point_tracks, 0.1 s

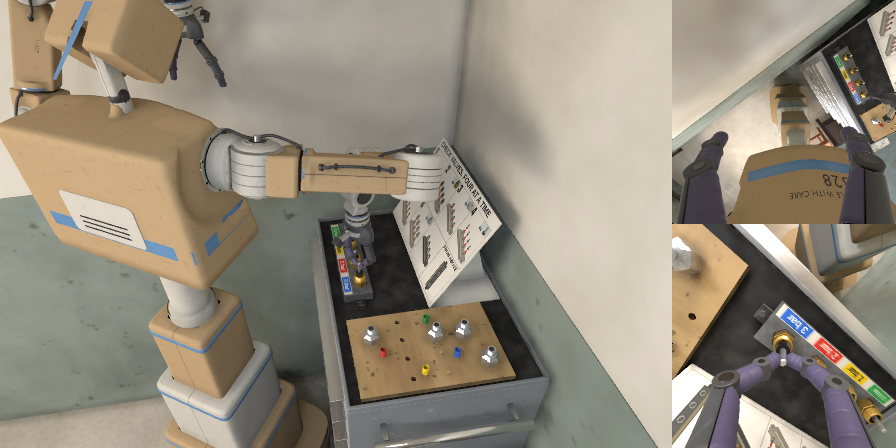R 61 104 1213, 6 78 63, -71 -41 57, 4, tips 0 -11 145, 0 9 146. L -341 -358 1123, 6 78 63, 91 22 -36, 126, tips 0 75 146, 0 -74 147. Base. Camera 941, -6 -78 -63
0: (356.8, 227.2, 1.138)
1: (361.3, 264.2, 1.207)
2: (354.7, 260.1, 1.220)
3: (0.000, -0.011, 0.145)
4: (0.000, 0.009, 0.146)
10: (183.1, 25.6, 1.048)
11: (220.4, 80.2, 1.097)
12: (172.7, 73.7, 1.149)
13: (0.000, 0.075, 0.146)
14: (0.000, -0.074, 0.147)
base: (0.000, 0.000, 0.000)

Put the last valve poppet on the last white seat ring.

0: (357.2, 230.4, 1.143)
1: (360.7, 266.6, 1.214)
2: (355.1, 263.1, 1.225)
3: (0.000, -0.002, 0.141)
4: (0.000, -0.006, 0.139)
10: (183.0, 25.6, 1.048)
11: (220.4, 80.2, 1.097)
12: (172.7, 73.8, 1.149)
